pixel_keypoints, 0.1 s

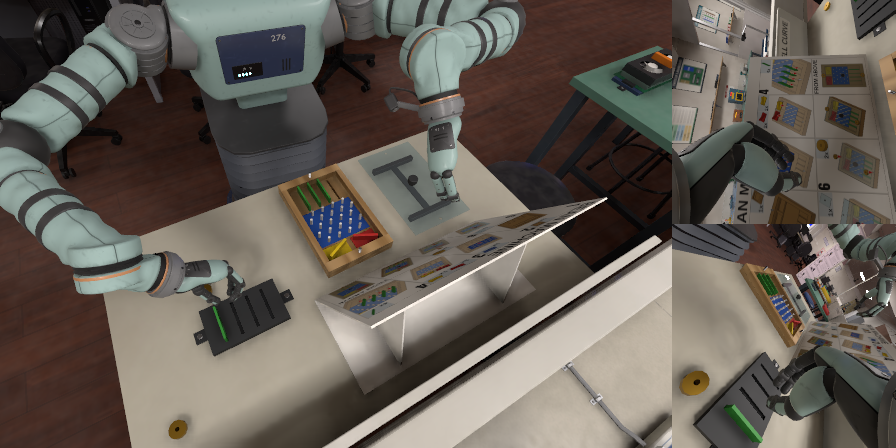R -197 126 596, 7 69 72, 87 -39 29, 12, tips 12 27 104, 18 51 106, 3 52 105. L 187 -59 565, 43 55 71, 14 -82 55, 14, tips 12 -26 105, 18 -52 105, 4 -52 105. Base. Camera 653, 4 -56 -83

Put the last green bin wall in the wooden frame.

R354568498369636498387623498t500500500i500500500m500500500 L595366500611436498611455503t500500500i500500500m500500500 B500500500
